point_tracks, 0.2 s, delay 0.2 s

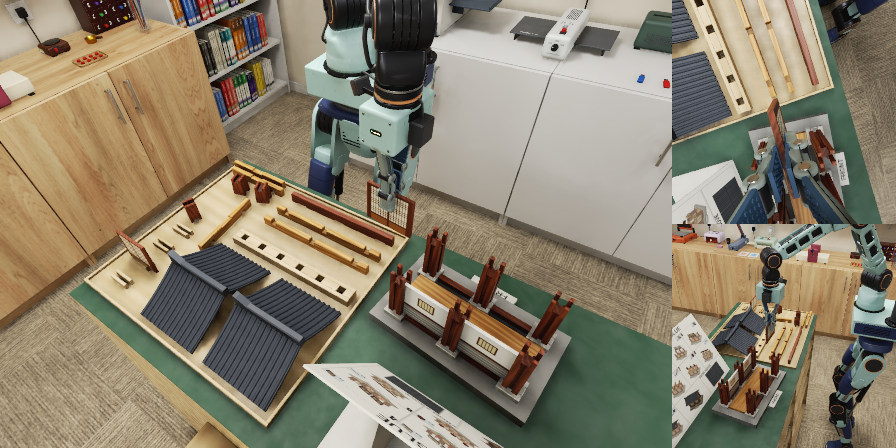R 90 -43 675, 4 69 72, 64 -58 51, 5. Base. Camera 691, -6 -69 -72
0: (393.8, 135.4, 0.588)
1: (385.2, 200.9, 0.668)
2: (393.7, 192.8, 0.681)
base: (0.000, 0.000, 0.000)

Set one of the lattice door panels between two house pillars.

0: (462.3, 142.1, 0.560)
1: (445.6, 208.8, 0.642)
2: (452.2, 201.9, 0.652)
